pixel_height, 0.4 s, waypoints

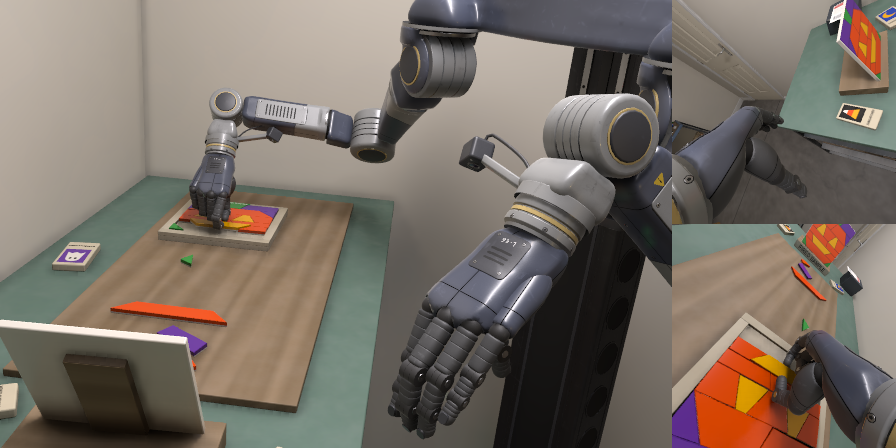R -190 487 1256, 1 100 3, -9 3 -100, 9, tips 18 30 107, 18 63 108, 7 45 62, -10 42 56, -22 42 51. L 122 319 492, 0 100 0, 80 0 60, 96, tips 15 12 123, 21 -106 124, 4 -106 125, -13 -107 122, -28 -104 102. Base. Camera 517, 2 35 94, 100 -7 0

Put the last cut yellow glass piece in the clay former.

R216220049500522501505t500497500i499505500m500499506r500497503l500500501 L455384198500500500500 B500500500
